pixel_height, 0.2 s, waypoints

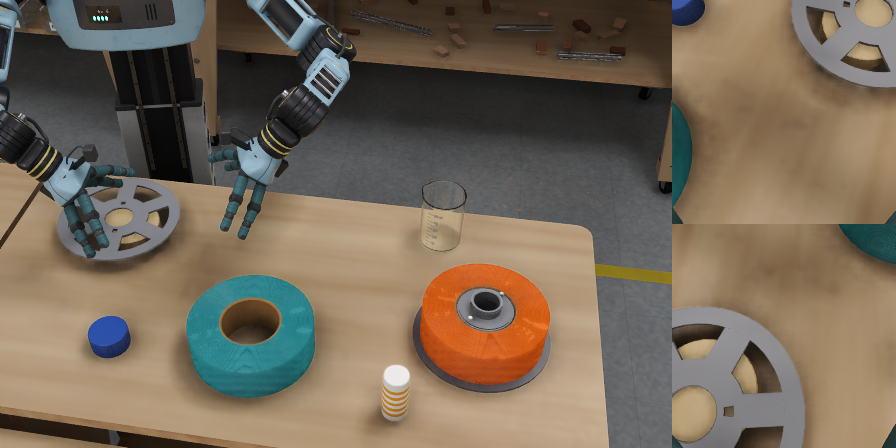R -389 964 1064, 67 74 -4, -5 0 -100, 112, tips 19 -90 116, 19 93 115, -19 92 115, -19 -90 116. L -204 946 1082, -65 74 -15, -22 0 98, 112, tips 19 92 115, 19 -93 115, -19 -91 116, -19 92 115. Base. Camera 1089, 0 68 73, 100 1 0

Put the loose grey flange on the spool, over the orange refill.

R116214125500500500500t500499499i500500500m500500500r500498498 L222199143500500500500t500500500i500500500m500499499r500500500 B498488503
